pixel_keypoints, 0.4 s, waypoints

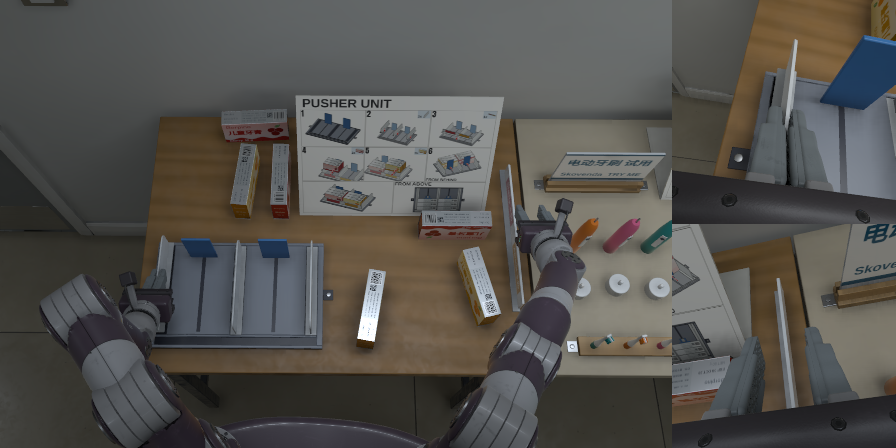R 404 -22 1414, -1 -49 87, 100 0 2, 36. L -369 111 1417, 1 -50 87, 100 1 0, 6. Base. Camera 2254, 0 -38 -92

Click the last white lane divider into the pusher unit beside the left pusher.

R708527500 L308630501327578501318578501 B500500500
